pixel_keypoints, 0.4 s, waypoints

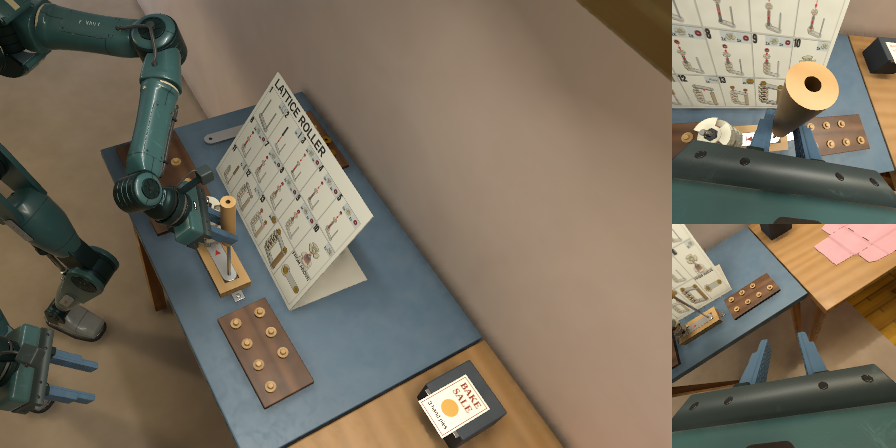R -379 240 899, 60 39 70, 13 82 -56, 39. L -205 13 1131, 58 31 75, 26 80 -53, 27. Base. Camera 1131, 13 -58 -81

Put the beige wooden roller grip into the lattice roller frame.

R174707500 L346509547394542550392529537 B500500500
